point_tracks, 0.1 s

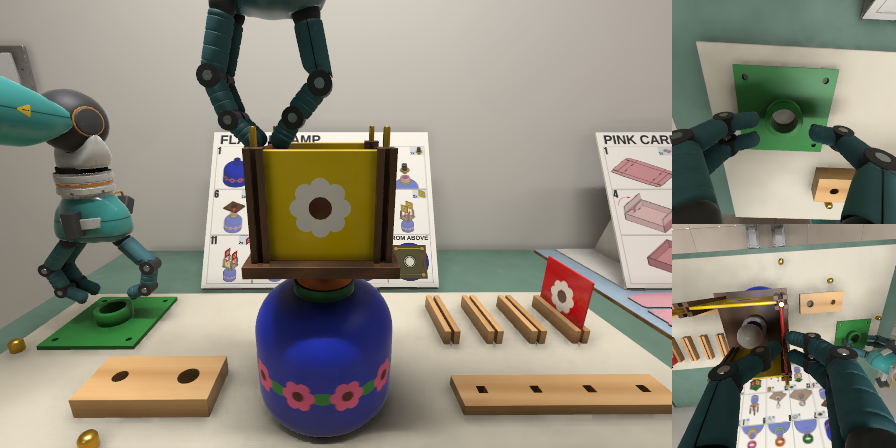R -58 -78 272, -6 95 29, -100 -6 -1, 5, tips 0 -11 145, 12 10 147, -12 11 146. L -313 103 451, 0 96 29, 100 0 0, 48, tips 0 34 130, 12 -32 131, -12 -32 131. Base. Head 0 17. Camera 281, 0 -96 -30
0: (265.8, -39.6, 0.237)
1: (281.5, 131.0, 0.272)
2: (251.9, 129.3, 0.272)
3: (0.000, -0.011, 0.145)
4: (0.012, 0.010, 0.147)
5: (-0.012, 0.011, 0.146)
10: (92.1, 213.7, 0.416)
11: (135.3, 296.7, 0.451)
12: (86.3, 296.7, 0.451)
13: (0.000, 0.034, 0.130)
14: (0.012, -0.032, 0.131)
15: (-0.012, -0.032, 0.131)
base: (0.000, 0.000, 0.000)
head: (0.000, 0.300)

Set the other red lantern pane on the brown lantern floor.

0: (283.2, -99.1, 0.230)
1: (303.9, 84.5, 0.265)
2: (259.9, 81.9, 0.265)
3: (0.000, -0.017, 0.145)
4: (0.012, 0.016, 0.147)
5: (-0.012, 0.016, 0.146)
10: (92.1, 213.8, 0.416)
11: (135.4, 296.8, 0.451)
12: (86.2, 296.8, 0.451)
